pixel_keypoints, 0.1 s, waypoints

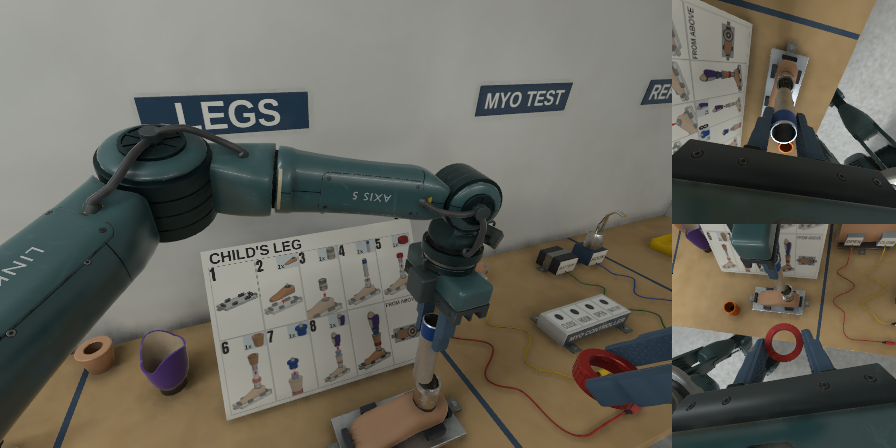R 248 130 277, -34 55 76, 78 -29 56, 47. L 136 153 446, -2 88 48, 33 46 -83, 29. Base. Camera 570, 0 -88 -47

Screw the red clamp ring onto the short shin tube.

R912658504769748509785693492 L618560522607670544598654490 B501500500
